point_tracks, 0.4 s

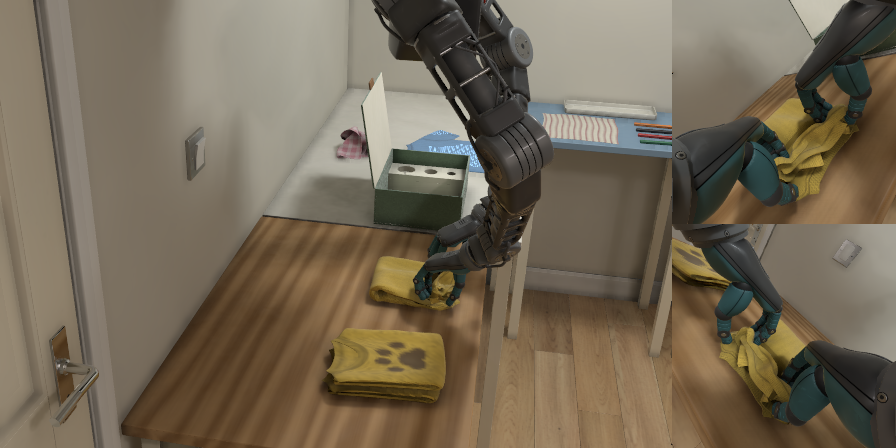R 260 110 1943, -14 90 41, -97 -5 -22, 20, tips 15 29 124, 21 64 126, 4 64 125, -13 65 121. L 225 156 1844, -11 86 50, 83 36 -43, 36, tips 15 -21 124, 21 -72 126, 4 -72 125, -12 -73 122. Base. Camera 965, 2 -90 -44
0: (458.3, 223.7, 1.894)
1: (456.0, 270.9, 1.948)
2: (439.6, 270.3, 1.939)
3: (0.015, 0.029, 0.124)
4: (0.021, 0.064, 0.126)
5: (0.004, 0.064, 0.125)
6: (-0.013, 0.065, 0.121)
10: (448.1, 248.1, 1.784)
11: (449.7, 299.7, 1.832)
12: (427.0, 289.5, 1.856)
13: (0.015, -0.021, 0.124)
14: (0.021, -0.072, 0.126)
15: (0.004, -0.072, 0.125)
16: (-0.012, -0.073, 0.122)
base: (0.000, 0.000, 0.000)

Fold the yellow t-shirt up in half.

0: (458.3, 224.1, 1.896)
1: (456.5, 271.7, 1.949)
2: (436.5, 270.4, 1.938)
3: (0.015, 0.026, 0.124)
4: (0.021, 0.069, 0.125)
5: (0.004, 0.071, 0.126)
6: (-0.013, 0.068, 0.121)
10: (449.4, 249.5, 1.784)
11: (449.8, 300.9, 1.833)
12: (426.2, 289.4, 1.858)
13: (0.015, -0.020, 0.124)
14: (0.021, -0.073, 0.125)
15: (0.005, -0.075, 0.125)
16: (-0.012, -0.074, 0.122)
